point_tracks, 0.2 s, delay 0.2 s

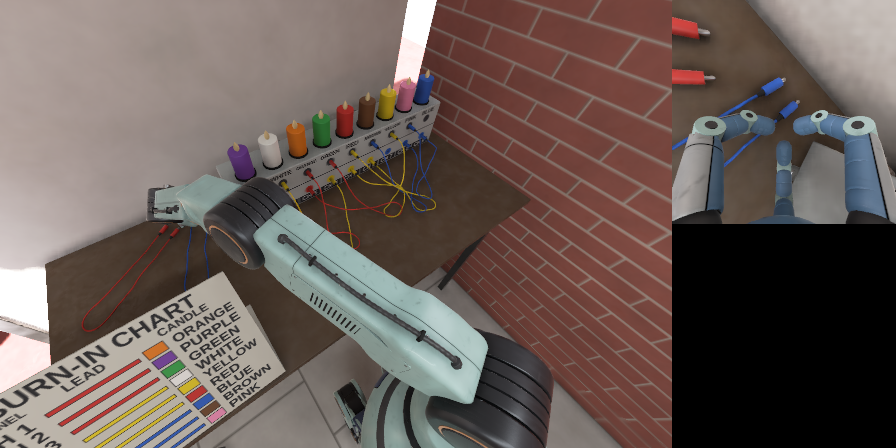R -421 -39 863, -15 0 99, 73 -67 12, 24, tips 0 -20 133, 17 10 133, -18 10 133. Base. Head -28 54. Camera 710, 0 -59 -81
0: (187.4, 208.5, 0.744)
1: (196.3, 215.3, 0.860)
2: (207.3, 206.0, 0.865)
3: (0.000, -0.020, 0.133)
4: (0.017, 0.010, 0.133)
5: (-0.018, 0.010, 0.133)
base: (0.000, 0.000, 0.000)
head: (-0.487, 0.940)

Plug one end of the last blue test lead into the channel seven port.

0: (191.9, 209.4, 0.779)
1: (200.2, 215.4, 0.895)
2: (211.0, 206.6, 0.900)
5: (-0.018, 0.010, 0.132)
